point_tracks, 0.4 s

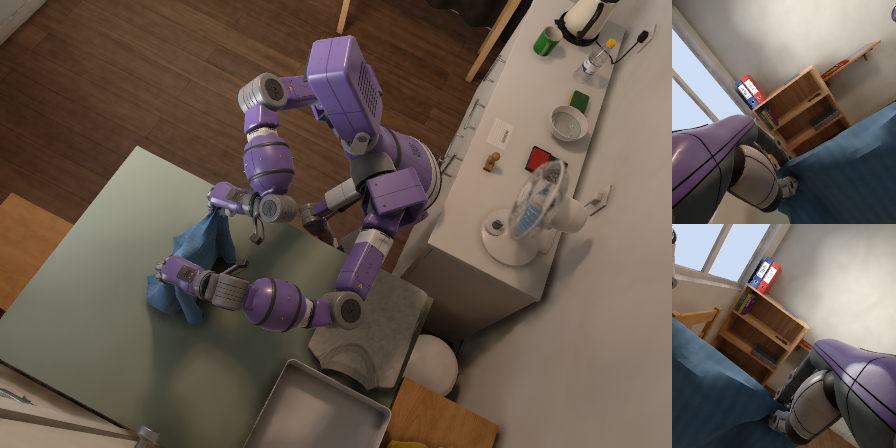R -315 -40 1413, -47 21 86, -78 -55 -29, 2, tips 17 32 124, 22 49 125, 4 48 126, -13 47 122. L -396 119 1329, -47 20 86, 78 55 30, 0, tips 20 -44 121, 26 -60 126, 4 -59 126, -13 -53 122. Base. Camera 2426, 16 -39 -91
0: (227.5, 196.0, 1.310)
1: (217.1, 209.8, 1.416)
2: (210.1, 205.2, 1.410)
3: (0.017, 0.032, 0.124)
4: (0.022, 0.049, 0.125)
5: (0.004, 0.048, 0.126)
6: (-0.013, 0.047, 0.122)
10: (184.3, 265.1, 1.226)
11: (176.2, 274.1, 1.332)
12: (169.1, 269.7, 1.326)
13: (0.020, -0.044, 0.121)
14: (0.026, -0.060, 0.126)
15: (0.004, -0.059, 0.126)
16: (-0.013, -0.053, 0.122)
base: (0.000, 0.000, 0.000)

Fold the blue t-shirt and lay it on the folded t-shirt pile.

0: (228.3, 194.4, 1.300)
1: (216.5, 207.9, 1.405)
2: (210.0, 203.5, 1.399)
3: (0.019, 0.066, 0.109)
4: (0.018, 0.027, 0.114)
5: (0.005, 0.036, 0.119)
10: (184.4, 264.0, 1.216)
11: (175.6, 272.6, 1.322)
12: (168.4, 268.2, 1.316)
13: (0.019, -0.069, 0.108)
14: (0.020, -0.039, 0.117)
15: (0.005, -0.047, 0.120)
16: (-0.013, -0.052, 0.122)
